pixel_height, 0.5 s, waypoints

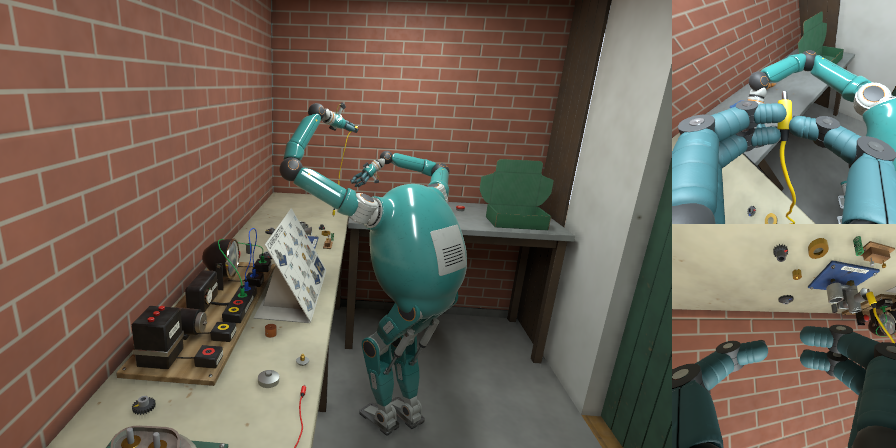R 107 511 2281, -76 59 -26, 28 -5 -96, 26, tips 0 -22 129, 12 21 130, -12 21 130. L 91 200 2049, 72 34 60, 56 21 -80, 4, tips 0 13 130, 12 -6 130, -12 -10 131. Base. Camera 752, 1 31 95, 100 -4 0

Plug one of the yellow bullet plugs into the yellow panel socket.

R352183241500500500500 L353128552500500500496t500497499i500499501m500503499 B440568517
